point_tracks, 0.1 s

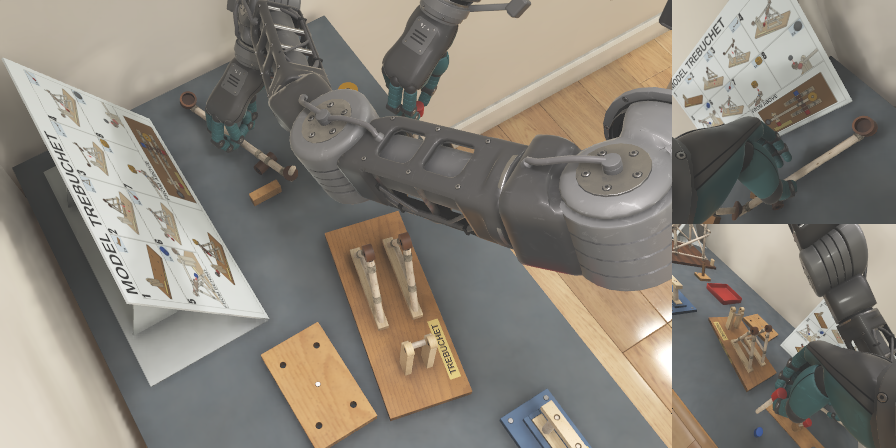R 112 -165 1110, 5 46 88, -70 65 -30, 10, tips 15 34 124, 24 60 125, 6 57 125, -10 43 56. L -154 -147 1278, 11 52 85, 66 -67 33, 26, tips 15 -26 124, 24 -68 126, 7 -67 126, -10 -40 66. Base. Camera 1108, -4 -46 -89
0: (420.0, 46.5, 1.003)
1: (423.2, 97.1, 1.114)
2: (408.7, 110.3, 1.105)
3: (0.015, 0.034, 0.124)
4: (0.024, 0.060, 0.125)
5: (0.006, 0.057, 0.125)
6: (-0.010, 0.043, 0.056)
10: (221.3, 80.1, 1.176)
11: (248.6, 121.5, 1.285)
12: (228.2, 140.0, 1.270)
13: (0.015, -0.026, 0.124)
14: (0.024, -0.068, 0.126)
15: (0.007, -0.067, 0.126)
16: (-0.010, -0.040, 0.066)
base: (0.000, 0.000, 0.000)

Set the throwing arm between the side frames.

0: (419.8, 46.7, 1.003)
1: (420.7, 99.4, 1.113)
2: (411.0, 108.2, 1.107)
3: (0.016, 0.044, 0.121)
4: (0.023, 0.055, 0.124)
5: (0.006, 0.053, 0.124)
10: (223.9, 87.6, 1.184)
11: (249.7, 129.1, 1.292)
12: (233.2, 144.4, 1.280)
13: (0.015, -0.030, 0.124)
14: (0.023, -0.065, 0.125)
15: (0.007, -0.064, 0.125)
16: (-0.010, -0.040, 0.065)
